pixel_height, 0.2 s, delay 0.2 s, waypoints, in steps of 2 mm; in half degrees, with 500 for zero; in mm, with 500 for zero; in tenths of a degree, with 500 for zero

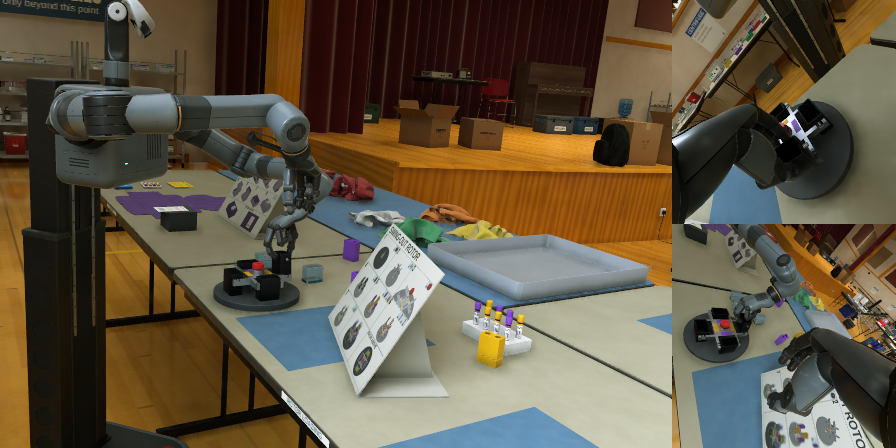R -67 303 1463, 0 100 0, 38 0 93, 45, tips 17 16 123, 26 78 124, 6 78 124, -13 40 66. L -117 502 1758, 5 99 -9, 86 0 50, 29, tips 17 -24 123, 26 -70 125, 6 -70 124, -14 -43 56. Base. Camera 1425, 2 23 97, 100 -8 0

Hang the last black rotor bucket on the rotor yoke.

R296205561500500500501t500500500i500500500m500500501r500500500 L281253460504500502486t506460483i498522493m500521491r500500500 B500500500
